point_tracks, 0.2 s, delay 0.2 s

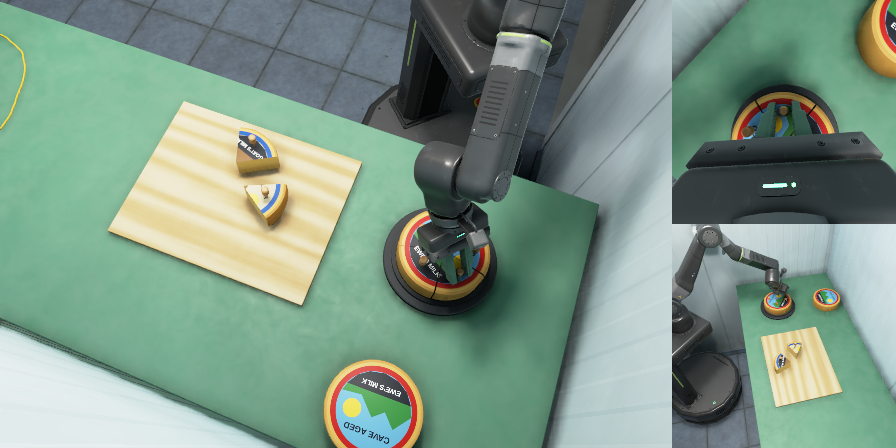R 218 86 958, 24 75 61, -89 42 -17, 21. Camera 1826, 0 -38 -92
0: (450.8, 220.1, 0.884)
1: (467.9, 266.3, 0.961)
2: (448.1, 276.4, 0.954)

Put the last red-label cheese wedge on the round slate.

0: (450.7, 218.4, 0.881)
1: (470.4, 263.7, 0.959)
2: (445.3, 276.5, 0.950)
